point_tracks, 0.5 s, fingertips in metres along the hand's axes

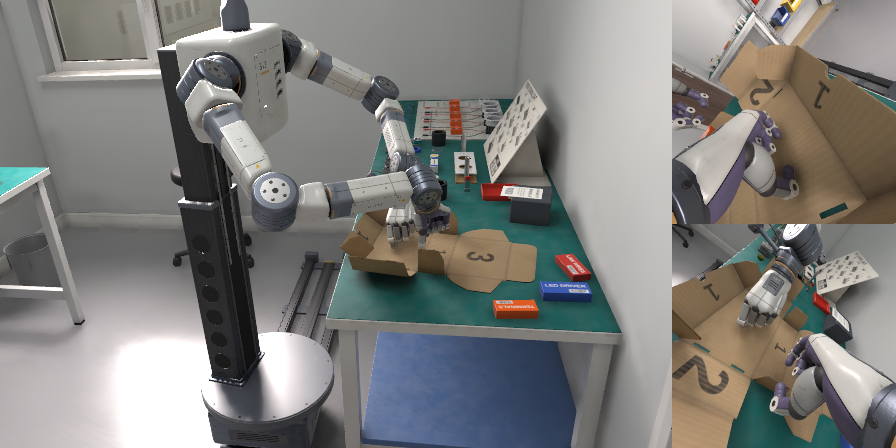R 222 44 1407, 7 90 44, 34 -43 83, 17, tips 17 25 107, 17 70 108, 6 44 74, -10 40 66, -21 39 59. L 176 57 1594, 16 91 39, 34 -42 84, 29, tips 16 -16 107, 16 -78 108, 6 -44 74, -10 -40 66, -21 -39 60. Base. Camera 764, -6 -90 -44
0: (424.6, 196.3, 1.354)
1: (423.1, 244.3, 1.391)
2: (426.3, 237.4, 1.422)
3 thumb: (0.017, 0.025, 0.107)
4 index: (0.017, 0.070, 0.108)
5 middle: (0.006, 0.044, 0.074)
6 ring: (-0.010, 0.040, 0.066)
7 little: (-0.021, 0.039, 0.059)
10: (392.9, 204.0, 1.547)
11: (400.0, 239.6, 1.615)
12: (395.7, 247.5, 1.573)
13 thumb: (0.016, -0.016, 0.107)
14 index: (0.016, -0.078, 0.108)
15 middle: (0.006, -0.044, 0.074)
16 ring: (-0.010, -0.040, 0.066)
17 little: (-0.021, -0.039, 0.060)
base: (0.000, 0.000, 0.000)

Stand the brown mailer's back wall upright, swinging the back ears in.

0: (434.6, 201.1, 1.350)
1: (432.1, 249.0, 1.388)
2: (435.1, 242.1, 1.418)
6 ring: (-0.010, 0.040, 0.065)
10: (393.0, 206.9, 1.550)
11: (400.2, 241.5, 1.621)
12: (395.4, 250.5, 1.576)
13 thumb: (0.016, -0.015, 0.107)
14 index: (0.015, -0.085, 0.109)
15 middle: (0.006, -0.043, 0.074)
16 ring: (-0.010, -0.041, 0.066)
